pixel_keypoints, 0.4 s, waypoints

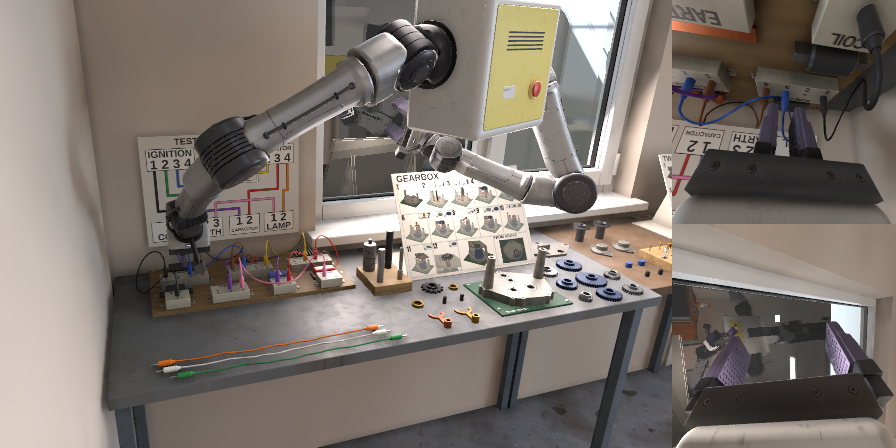R 159 -289 1436, -73 -63 26, 12 -49 -86, 94. L -365 84 1335, -16 64 75, -96 8 -27, 17. Base. Camera 1411, 3 -94 -35

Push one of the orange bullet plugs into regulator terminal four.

R592378500 L348468464347531453363531446 B500500500
